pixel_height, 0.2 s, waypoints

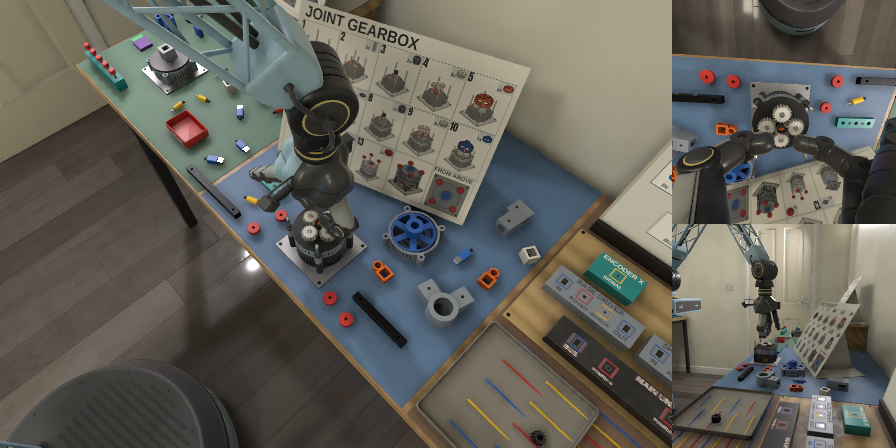R -45 630 401, -5 100 4, -68 -7 73, 21, tips 0 -24 158, 30 125 157, 0 21 160, -30 123 158. Camera 746, -2 86 52, 100 2 0

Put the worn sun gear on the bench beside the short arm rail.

R317217100500500500499t500500500i500500500m500500499r500502499
